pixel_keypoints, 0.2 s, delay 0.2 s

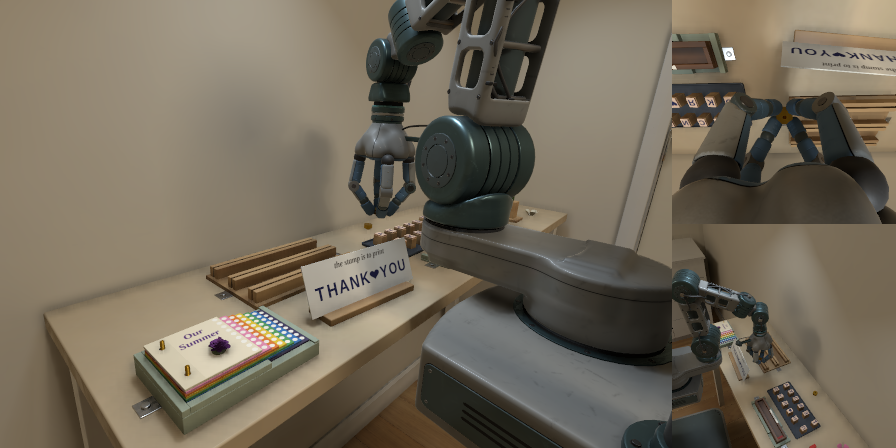R 86 -33 726, -4 96 29, -100 -4 -2, 16, tips 0 -16 157, 18 0 157, 0 19 157, -17 0 157. Base. Camera 1106, 4 -96 -29

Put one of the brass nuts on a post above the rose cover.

R534343405534447416525449399t500511494i482500490m500482491r518500490 B500500500
